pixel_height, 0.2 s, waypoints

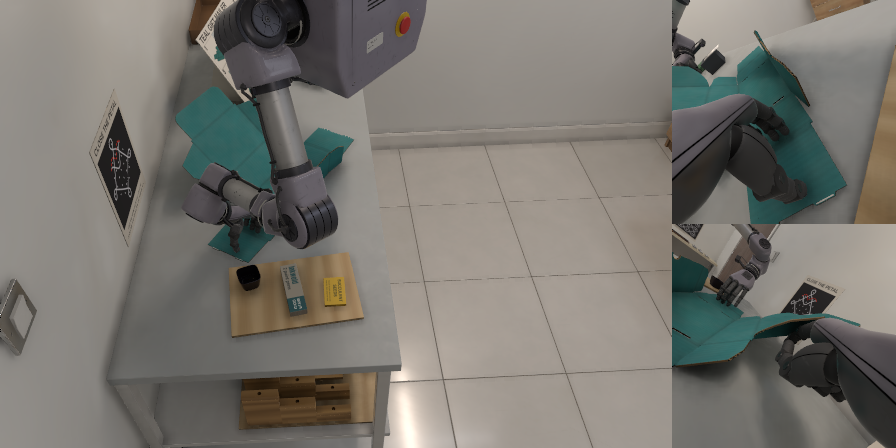R -231 1048 1448, -30 85 -43, -48 -52 -71, 0, tips 33 78 94, 26 110 121, 5 40 64, -11 37 59, -27 36 54. L -247 1091 1004, -1 100 -2, -49 -2 -87, 65, tips 15 -7 125, 24 -87 126, 5 -88 125, -15 -90 122, -37 -88 109. Base. Camera 1110, -1 72 69, 100 2 0

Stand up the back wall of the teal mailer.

R264120062500500501500t500500500i500500500m500500501r500500499l500500500 L245239009500500500506t500504499i500497499m500499500r500500500l500498500 B500500500
